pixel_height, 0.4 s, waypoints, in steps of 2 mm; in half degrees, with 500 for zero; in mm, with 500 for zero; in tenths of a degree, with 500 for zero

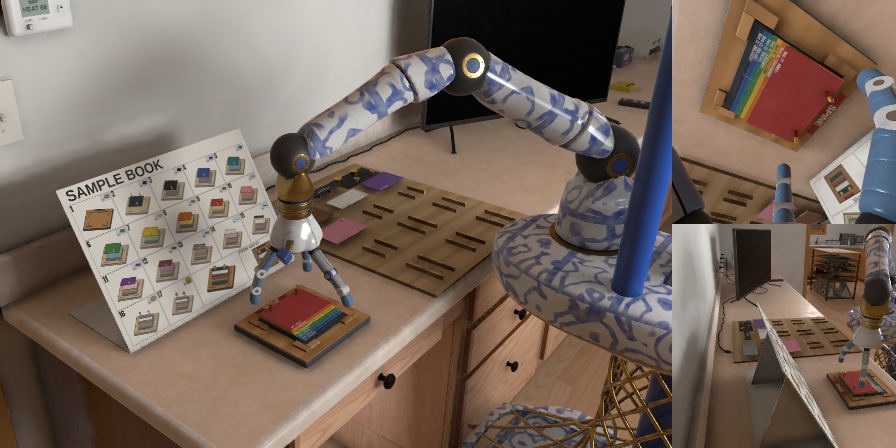R -64 652 1041, 2 100 0, -77 1 63, 142, tips 0 -112 126, 69 40 147, -69 40 147. Base. Camera 1492, 0 45 89, 100 -1 0

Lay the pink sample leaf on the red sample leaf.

R326245422500500502500t500500500i501500500m500500500 B500500500
